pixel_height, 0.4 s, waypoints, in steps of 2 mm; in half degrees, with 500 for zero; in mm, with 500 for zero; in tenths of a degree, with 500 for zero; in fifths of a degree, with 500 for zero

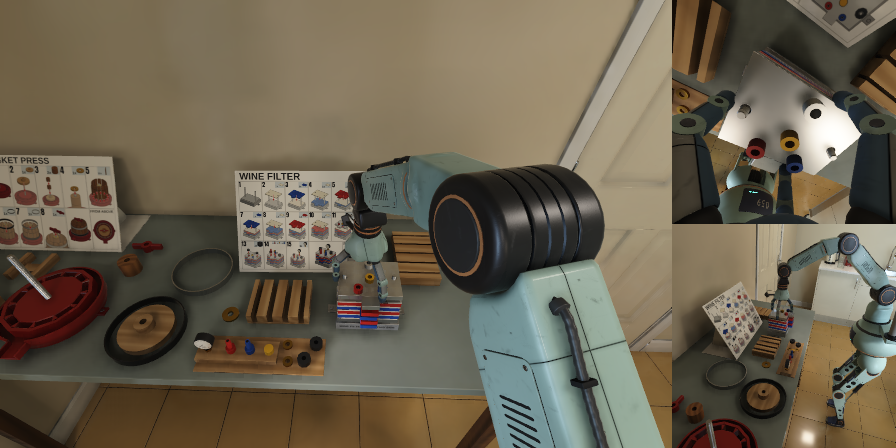R 68 584 505, 1 100 0, 100 -1 -2, 121, tips 0 -67 148, 58 34 148, -61 37 147. Base. Head 1 40. Camera 1567, 0 64 77, 100 0 0

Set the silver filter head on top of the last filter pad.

R363278488500500500485t497528499i446482490m565470486 B500500500 E500500
